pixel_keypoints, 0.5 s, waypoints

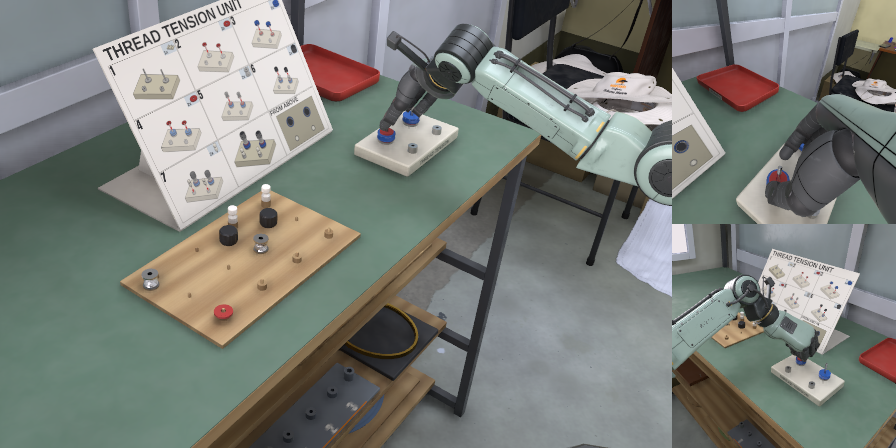R 100 -199 1360, -51 59 63, 32 -55 77, 19, tips 19 30 148, 20 82 150, 8 53 89, -13 49 80. Camera 721, 6 -80 -59

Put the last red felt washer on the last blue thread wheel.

R578247431535334427539318433t500500500i500500500m500500500r500500500
